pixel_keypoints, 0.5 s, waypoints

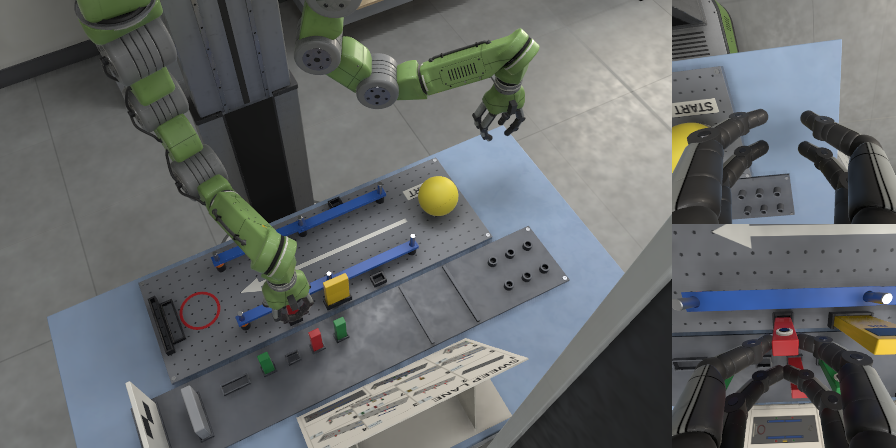R -95 185 1327, 8 51 85, 90 -40 16, 18, tips 18 -16 146, 18 18 146, -18 4 146, -18 -6 145. L 397 -238 1509, 5 52 85, 96 -28 11, 32, tips 18 24 147, 18 -24 146, -18 -24 147, -18 24 146. Base. Camera 1325, -5 -52 -85

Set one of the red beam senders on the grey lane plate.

R448593507451631507461624506t500522490i500469484m500470481r500529482 L666306500666353500649359500t500500500i500500500m500501500r500499500 B500500500
